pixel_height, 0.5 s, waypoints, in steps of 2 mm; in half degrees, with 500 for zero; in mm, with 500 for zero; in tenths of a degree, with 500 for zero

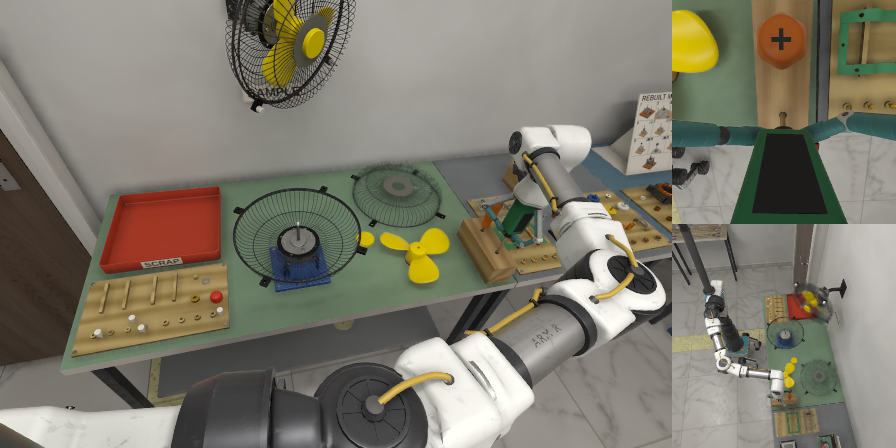R 490 671 618, 0 100 0, 95 0 -32, 26, tips 0 -20 166, 17 10 166, -16 10 166. Base. Camera 1601, 4 72 69, 100 -6 0

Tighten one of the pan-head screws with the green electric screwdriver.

R482217502500481500485t500525483i470483478m529483479 B500500500
